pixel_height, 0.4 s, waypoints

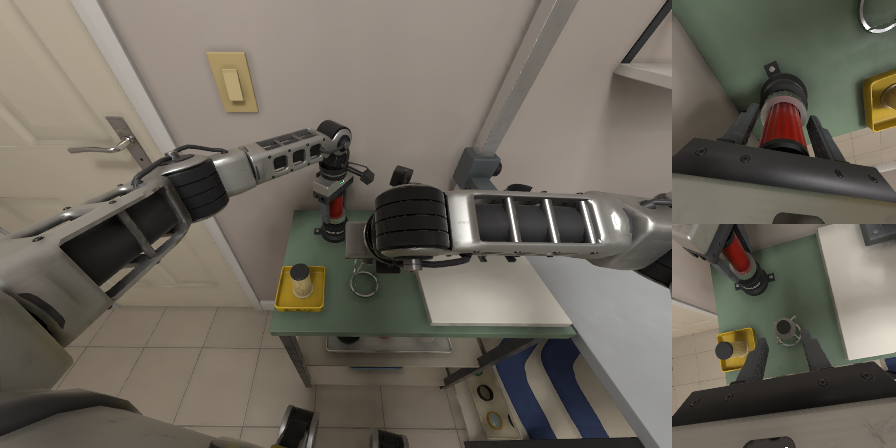R 70 325 256, 1 85 52, 100 0 0, 46. L -4 420 465, 0 100 0, -58 0 -81, 68. Base. Head 11 45. Camera 507, 0 71 70, 100 0 0

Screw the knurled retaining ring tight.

R373248182 L333210086500396500500 B500500500 E500499
